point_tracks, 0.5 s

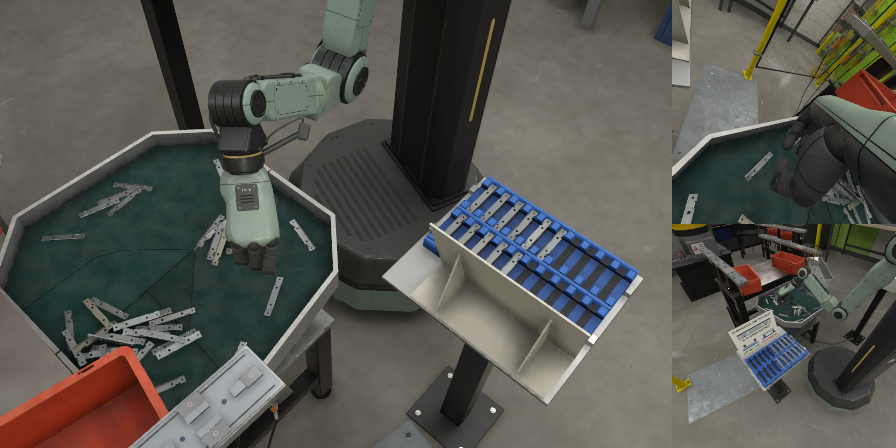R -114 51 1070, 2 58 82, 9 81 -57, 6, tips 22 38 129, 24 74 131, 8 53 89, -13 49 80. Base. Camera 1010, -1 -58 -81
0: (259.0, 211.2, 0.972)
1: (267.1, 247.0, 1.077)
2: (267.5, 259.9, 1.062)
3: (0.022, 0.038, 0.129)
4: (0.024, 0.074, 0.131)
5: (0.008, 0.053, 0.089)
6: (-0.013, 0.049, 0.080)
base: (0.000, 0.000, 0.000)

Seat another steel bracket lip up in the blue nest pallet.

0: (184.3, 244.4, 0.966)
1: (200.6, 277.2, 1.071)
2: (197.3, 290.7, 1.056)
